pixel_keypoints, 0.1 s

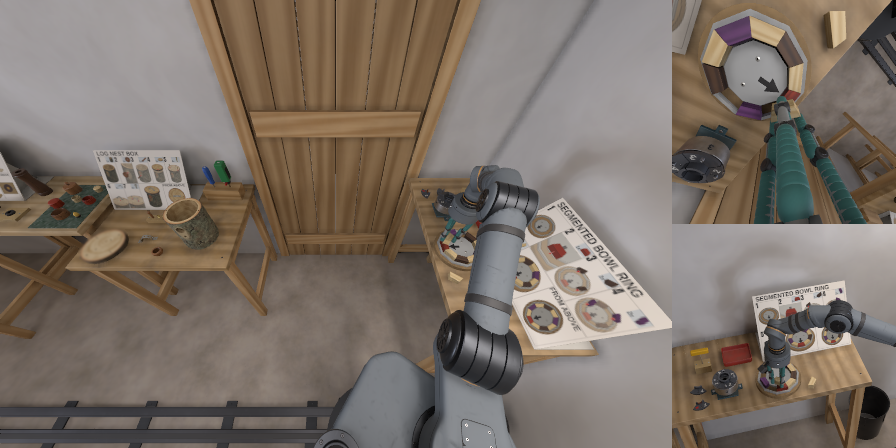R 448 50 908, 2 62 79, -18 78 -60, 32. Base. Camera 821, 0 -63 -78

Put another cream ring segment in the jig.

R620481525608503519609515528 B500500500
